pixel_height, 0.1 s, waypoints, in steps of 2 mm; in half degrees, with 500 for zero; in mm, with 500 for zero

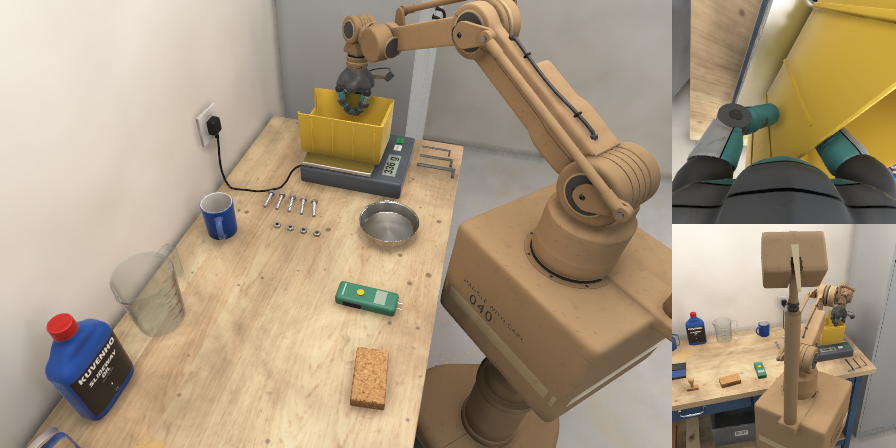R 52 687 1196, -5 98 -18, -30 -18 -94, 4, tips 0 -17 116, 9 5 117, -9 5 116. Camera 1736, 0 69 72, 100 0 0

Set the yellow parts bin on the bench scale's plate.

R353108525499499500551t500478504i525515503m476514504
